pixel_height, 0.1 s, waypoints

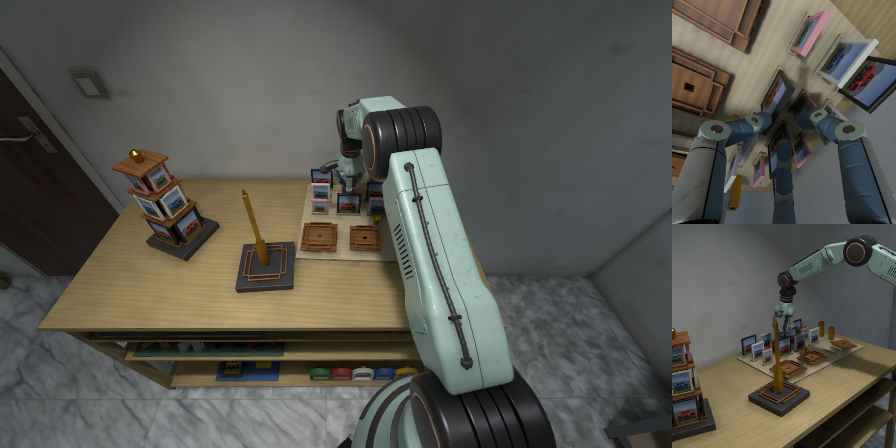R 43 611 748, 0 98 19, 3 -19 98, 31, tips 0 -24 147, 21 12 146, -20 12 147. Base. Head -34 47. Camera 764, 0 74 68, 100 0 0

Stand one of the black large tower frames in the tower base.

R349186137501502500501t500500500i501501500m500500500 B500500500 E503500
